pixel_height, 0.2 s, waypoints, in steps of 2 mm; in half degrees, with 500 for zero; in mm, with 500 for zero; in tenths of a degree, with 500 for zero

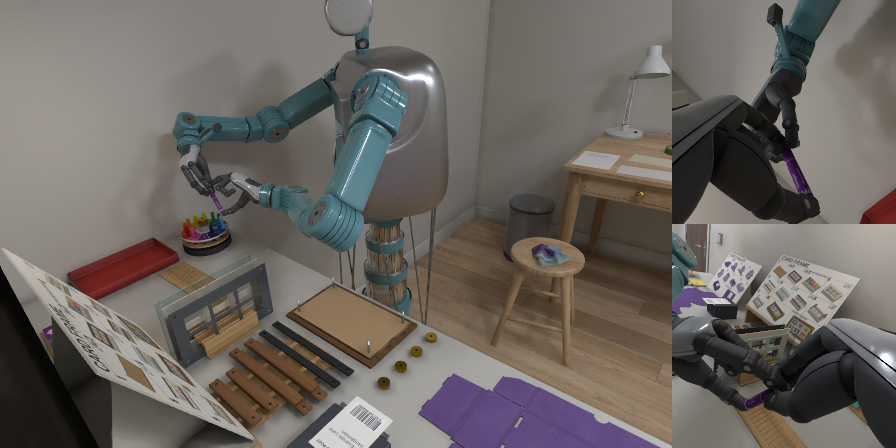R -377 433 1093, 44 85 -29, -18 -23 -96, 3, tips 15 36 125, 24 54 126, 7 54 125. L -356 458 1082, -88 47 5, 44 85 -29, 44, tips 16 -7 125, 15 -87 125, 7 -45 63. Base. Camera 1496, -3 46 89, 100 8 0

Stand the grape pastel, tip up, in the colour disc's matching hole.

R208189532500501500497t501510497i498494498m500497499 L217198519500500500485t500490500i500510500m500500500 B500501500
